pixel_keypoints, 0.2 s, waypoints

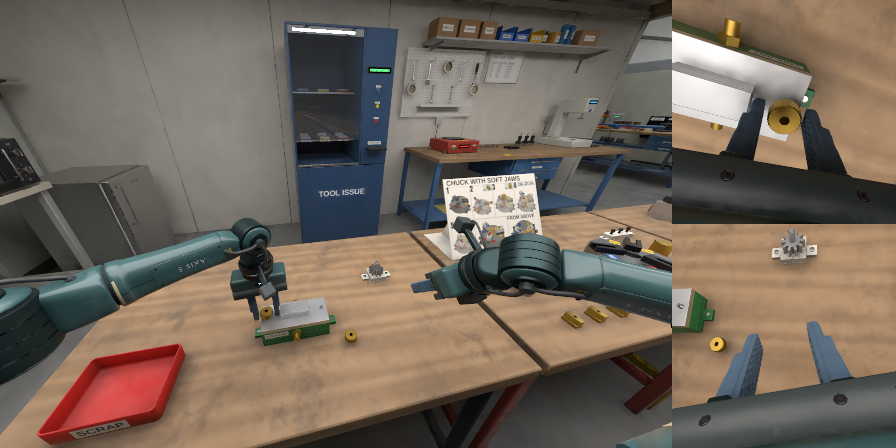R 195 128 481, -28 37 88, 91 -19 37, 44. L -166 209 537, 1 89 45, -96 14 -25, 36. Base. Camera 506, 0 -89 -46

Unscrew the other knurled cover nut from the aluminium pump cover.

R635573500 L422569499420626522441630478 B500500500
